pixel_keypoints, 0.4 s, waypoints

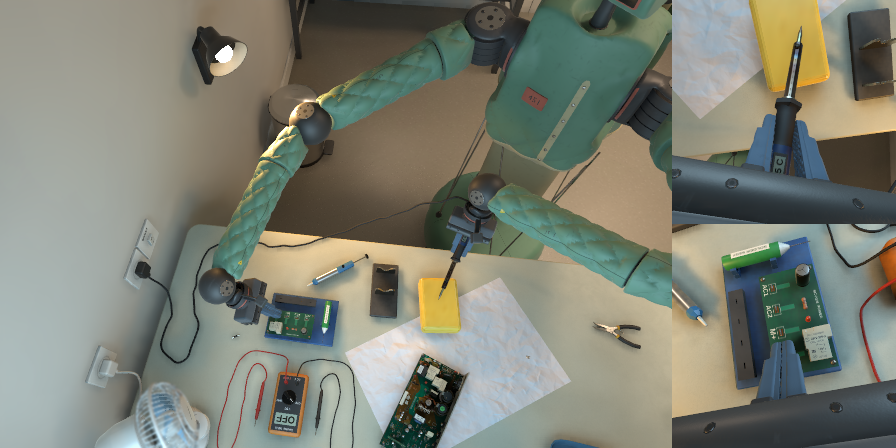R -164 243 1240, 59 45 67, -14 88 -46, 0. L 331 68 1216, -12 69 71, -90 -38 22, 20. Base. Camera 1257, -3 -46 -89

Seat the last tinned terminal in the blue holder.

R408609500440625500439636500 L637490500618534498625539502 B500500500
